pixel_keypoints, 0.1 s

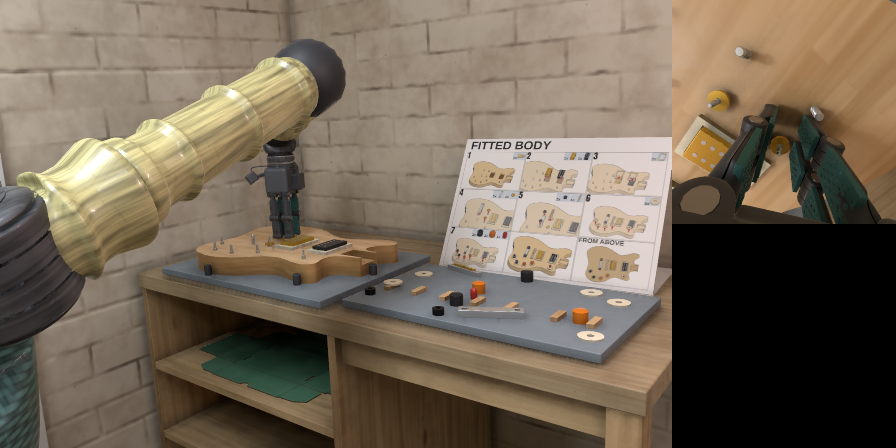R -115 12 1488, 6 98 19, 31 -20 93, 25. Camera 1257, -6 -98 -20

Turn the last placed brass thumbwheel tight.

R446431496450510495448504497
